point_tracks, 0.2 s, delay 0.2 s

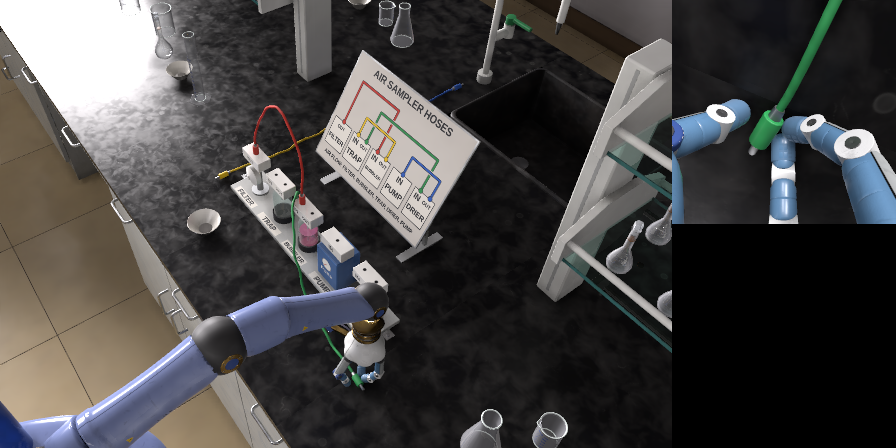R 57 332 1455, -4 72 69, 88 -30 36, 18, tips 0 -36 146, 7 3 146, -8 4 147. Base. Camera 2152, 0 -66 -76
0: (364.2, 340.9, 1.372)
1: (353.1, 376.9, 1.448)
2: (368.1, 370.2, 1.462)
3: (0.000, -0.036, 0.146)
4: (0.007, 0.003, 0.146)
5: (-0.008, 0.004, 0.147)
base: (0.000, 0.000, 0.000)

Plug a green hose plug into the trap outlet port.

0: (363.9, 342.0, 1.375)
1: (353.7, 377.4, 1.452)
2: (366.5, 371.7, 1.464)
3: (0.000, -0.022, 0.149)
4: (0.008, 0.007, 0.147)
5: (-0.005, 0.006, 0.146)
